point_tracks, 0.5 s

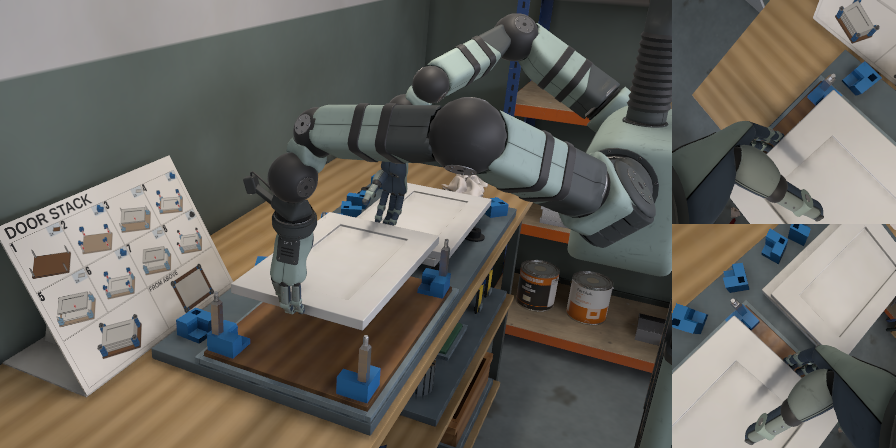R 73 -23 1347, -45 85 -28, 32 44 84, 81, tips 12 -10 103, 18 88 105, 4 91 105, -10 90 102. L -62 83 1094, 21 35 91, 29 -91 29, 81, tips 13 11 103, 18 -88 104, 3 -91 105, -11 -90 102. Base. Camera 716, 3 -91 -41
0: (398.2, 160.7, 1.381)
1: (365.0, 198.9, 1.305)
2: (379.3, 222.4, 1.389)
3: (0.012, -0.010, 0.103)
4: (0.018, 0.088, 0.105)
5: (0.004, 0.091, 0.105)
6: (-0.010, 0.090, 0.102)
10: (273.9, 251.6, 0.985)
11: (305.4, 246.2, 1.109)
12: (286.3, 305.2, 1.080)
13: (0.013, 0.011, 0.103)
14: (0.018, -0.088, 0.104)
15: (0.003, -0.091, 0.105)
16: (-0.011, -0.090, 0.102)
base: (0.000, 0.000, 0.000)

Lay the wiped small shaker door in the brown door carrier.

0: (393.8, 189.7, 1.393)
1: (361.1, 227.4, 1.316)
2: (372.9, 249.4, 1.390)
3: (0.012, -0.009, 0.103)
4: (0.017, 0.080, 0.107)
5: (0.003, 0.062, 0.105)
6: (-0.011, 0.074, 0.105)
10: (277.1, 283.5, 1.017)
11: (307.5, 273.4, 1.139)
12: (291.4, 326.9, 1.117)
13: (0.013, 0.010, 0.103)
14: (0.018, -0.080, 0.106)
15: (0.003, -0.063, 0.106)
16: (-0.011, -0.075, 0.105)
